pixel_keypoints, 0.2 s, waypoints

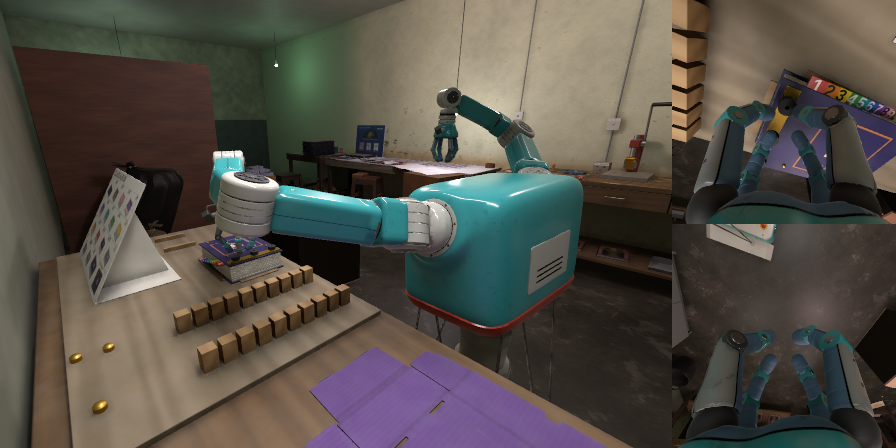R 406 -246 1210, 2 95 30, -15 -30 94, 28, tips 0 -21 123, 21 0 123, 0 21 124, -21 0 123. L -255 61 845, 2 95 30, -95 11 -31, 29, tips 0 22 123, 21 0 123, 0 -21 123, -21 0 123. Base. Camera 410, -1 -95 -30

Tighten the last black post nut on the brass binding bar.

R609352500610402496602400504t500500500i500500500m500499500r500500500 L394470493389541478408532507t500500500i499500500m500500499r500500500 B500500500
